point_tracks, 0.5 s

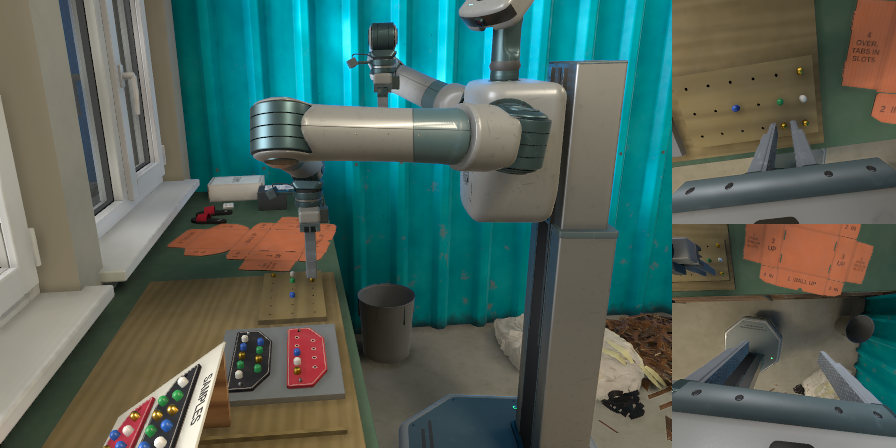R 132 -252 1490, 3 96 29, 10 -30 95, 128. L -59 113 1291, 3 96 29, -7 -29 96, 24. Base. Camera 537, -3 -96 -29
0: (382.0, 89.3, 1.454)
1: (381.7, 137.1, 1.419)
2: (382.5, 129.9, 1.560)
10: (308.4, 222.2, 1.256)
11: (310.3, 266.1, 1.312)
12: (310.8, 272.8, 1.270)
base: (0.000, 0.000, 0.000)

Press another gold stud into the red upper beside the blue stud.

0: (382.0, 89.3, 1.454)
1: (381.7, 137.1, 1.419)
2: (382.5, 130.0, 1.559)
10: (308.4, 227.9, 1.259)
11: (310.3, 271.4, 1.316)
12: (310.8, 278.3, 1.274)
